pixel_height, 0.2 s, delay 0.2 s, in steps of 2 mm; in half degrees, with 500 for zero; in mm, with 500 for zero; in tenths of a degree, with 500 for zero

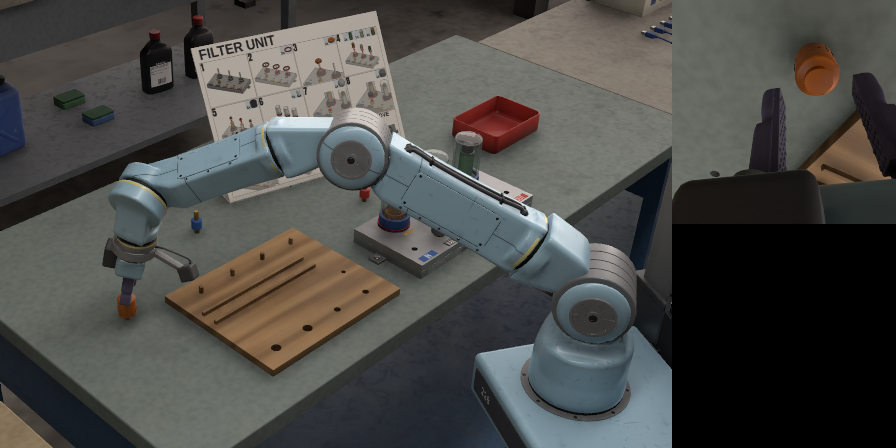R -295 1005 1315, -20 98 1, 1 -1 100, 42. Base. Camera 1918, 2 55 84, 100 -4 0

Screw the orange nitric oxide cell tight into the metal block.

R126304446 B500500500
